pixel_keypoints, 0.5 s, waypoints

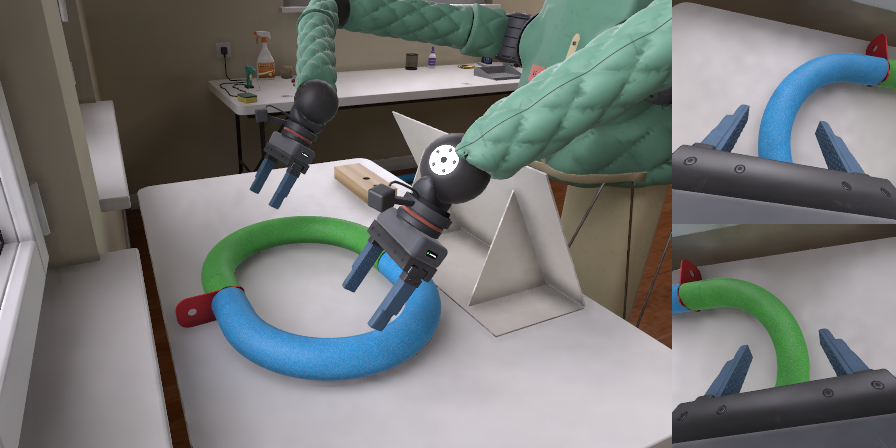R -141 -60 1009, -49 87 8, -52 -37 77, 84. L 39 102 669, -54 82 19, -33 -41 85, 84. Base. Camera 497, 0 -90 -43

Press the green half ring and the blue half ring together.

done
